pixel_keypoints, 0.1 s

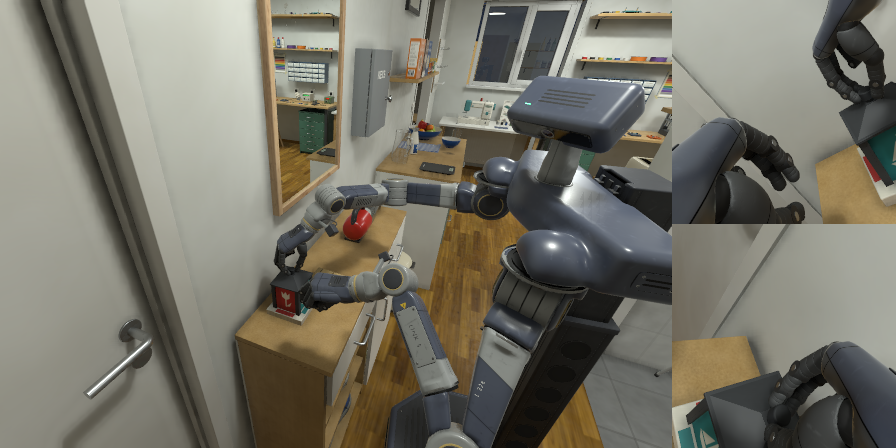R -129 133 901, -6 87 49, -94 12 -32, 12, tips 15 33 124, 24 60 125, 6 60 125, -10 43 56, -22 42 51. L -52 197 758, -42 70 58, 87 50 2, 17, tips 15 -31 124, 24 -62 125, 7 -63 125, -10 -40 66, -21 -39 60. Base. Camera 712, 3 -87 -49

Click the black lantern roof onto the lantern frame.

R455513499459563497452565501t501509497i499496499m500496498r500500500l501499501 L498574500485624500471611499t500501500i500500500m500500500r500500500l500500500 B500500500
